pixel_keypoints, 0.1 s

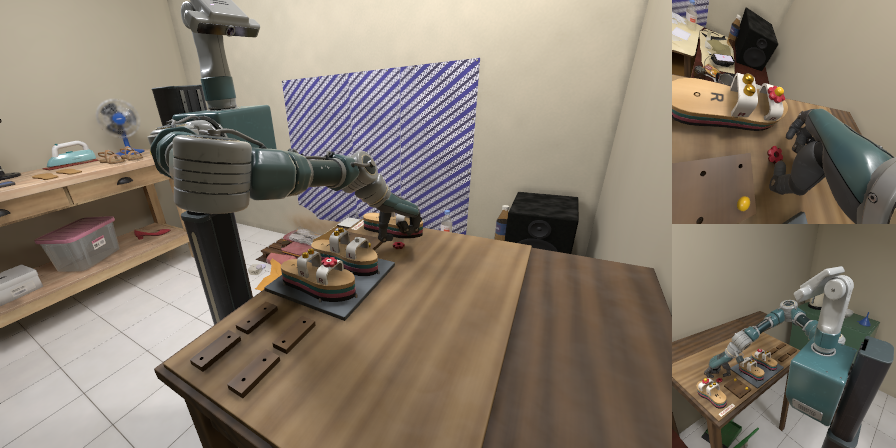R 158 37 794, 13 91 40, 93 -25 27, 23, tips 16 20 107, 17 73 108, 6 43 74, -10 40 66, -22 39 60. Base. Camera 390, -9 -92 -39

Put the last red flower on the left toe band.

R560453500556525501569519499t500500500m500500500r500500500l500500500 B500500500
